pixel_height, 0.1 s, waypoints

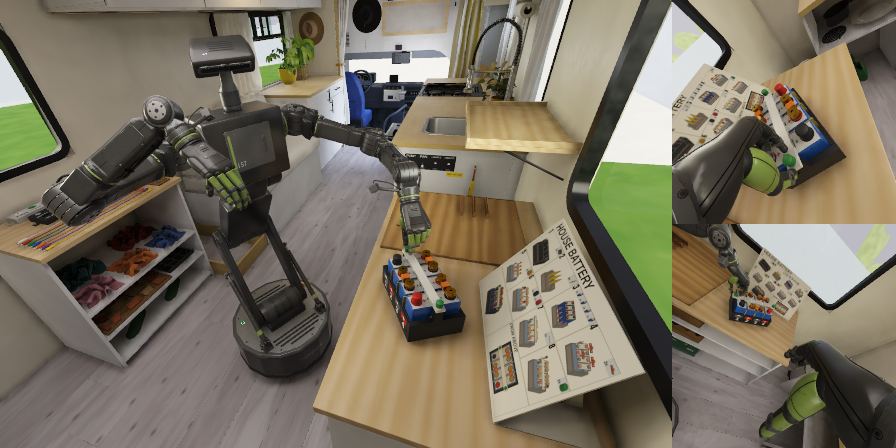R -289 344 655, 0 100 -1, 90 0 -44, 96, tips 15 -12 123, 21 106 124, 4 106 125, -13 107 122, -28 104 102. L 182 590 728, 0 100 0, -15 0 99, 15, tips 15 -26 124, 15 -69 125, 7 -44 69, -10 -40 62, -22 -40 55. Base. Camera 726, -4 56 83, 100 7 0

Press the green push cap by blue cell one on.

R226196381t500500500 L407246136500500500499t500500499i500500499m499500504r500501501l501501503 B500500500
